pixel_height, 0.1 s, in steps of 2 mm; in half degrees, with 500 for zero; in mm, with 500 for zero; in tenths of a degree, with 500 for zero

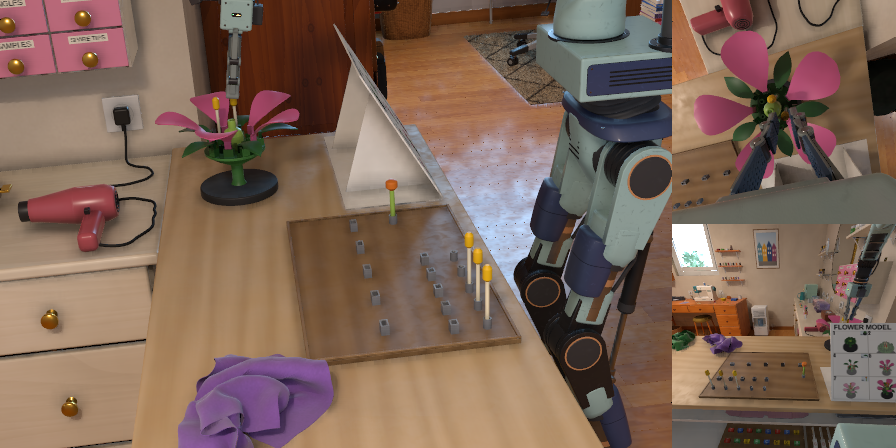R -242 532 1811, -16 99 -2, -10 0 99, 21. Base. Camera 1527, -3 42 90, 100 7 0

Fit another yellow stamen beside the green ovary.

R239073513500500500507 B500500500
